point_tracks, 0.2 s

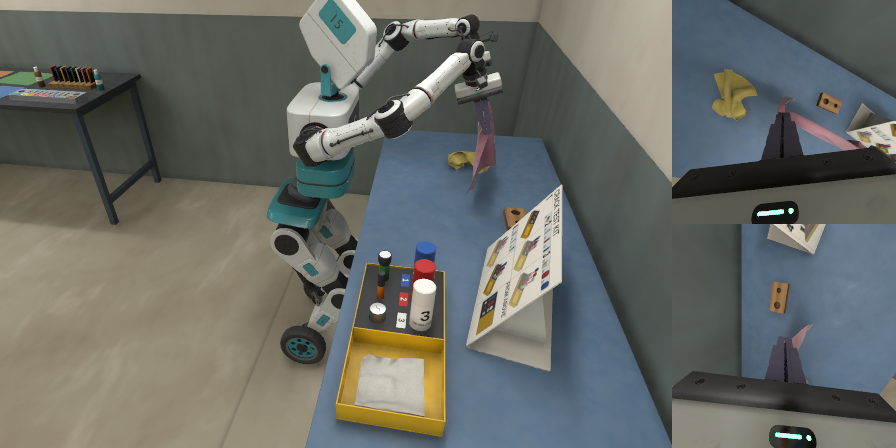R 473 -296 1431, 36 74 56, -92 19 34, 2. L 516 -435 1620, 30 88 37, 31 28 -91, 2. Base. Camera 888, -1 -82 -57
0: (478.7, 94.2, 1.363)
1: (489.4, 127.7, 1.427)
2: (482.2, 129.6, 1.435)
10: (474.1, 66.5, 1.575)
11: (482.1, 100.6, 1.610)
12: (478.3, 100.4, 1.630)
base: (0.000, 0.000, 0.000)

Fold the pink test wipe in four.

0: (478.8, 93.2, 1.362)
1: (489.3, 126.9, 1.426)
2: (482.7, 128.6, 1.433)
10: (474.0, 65.7, 1.579)
11: (482.6, 99.8, 1.609)
12: (477.9, 100.1, 1.630)
